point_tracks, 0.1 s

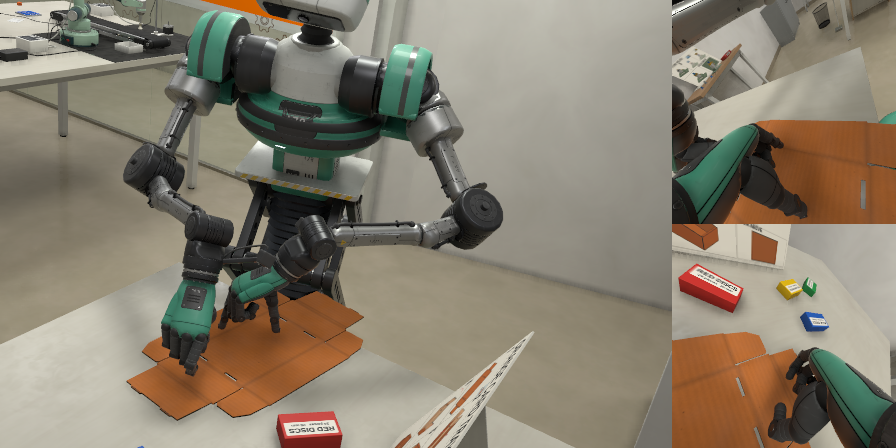R -231 230 1230, -13 87 48, -10 47 -88, 22, tips 16 21 106, 17 72 108, 6 44 74, -10 40 66, -22 39 59. L -160 184 1362, -12 90 41, 99 8 11, 58, tips 15 3 125, 15 -95 127, 6 -43 74, -10 -40 66, -22 -39 59. Base. Camera 772, 14 -90 -41
0: (199.0, 302.7, 1.173)
1: (199.2, 354.2, 1.248)
2: (192.6, 370.1, 1.211)
3: (0.016, 0.021, 0.106)
4: (0.017, 0.072, 0.108)
5: (0.006, 0.044, 0.074)
6: (-0.010, 0.040, 0.066)
7: (-0.022, 0.039, 0.059)
10: (252.7, 265.6, 1.312)
11: (268.8, 324.5, 1.366)
12: (226.3, 321.5, 1.357)
13: (0.015, 0.003, 0.125)
14: (0.015, -0.095, 0.127)
15: (0.006, -0.043, 0.074)
16: (-0.010, -0.040, 0.066)
17: (-0.022, -0.039, 0.059)
base: (0.000, 0.000, 0.000)

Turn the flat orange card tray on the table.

0: (199.2, 302.7, 1.173)
1: (199.4, 354.0, 1.248)
2: (192.7, 370.1, 1.211)
4: (0.016, 0.073, 0.108)
5: (0.006, 0.043, 0.073)
6: (-0.010, 0.040, 0.067)
7: (-0.021, 0.039, 0.060)
10: (256.2, 264.5, 1.314)
11: (270.8, 323.6, 1.366)
12: (232.0, 320.6, 1.360)
14: (0.015, -0.095, 0.126)
16: (-0.010, -0.041, 0.066)
17: (-0.021, -0.039, 0.059)
